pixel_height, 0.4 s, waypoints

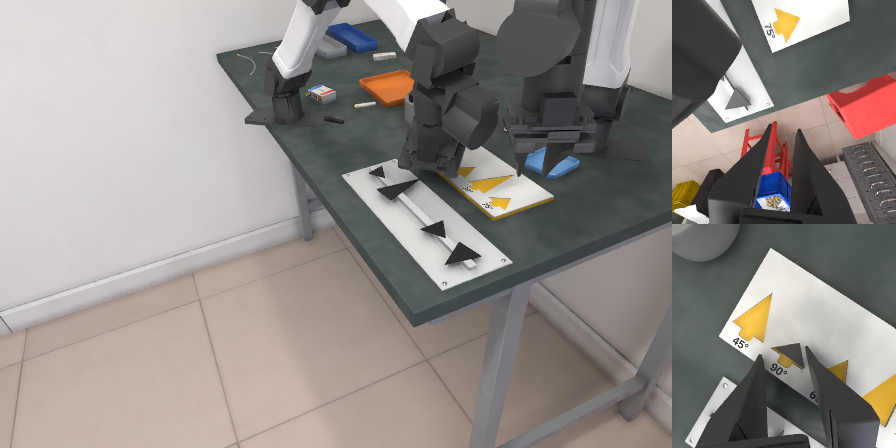R 150 422 741, 11 93 36, 92 5 -39, 45. L 215 320 506, 0 99 -13, 98 -2 -18, 27. Camera 446, -5 61 79, 100 9 0

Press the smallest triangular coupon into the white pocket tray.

R440150023499499501494 L531166125500500500501
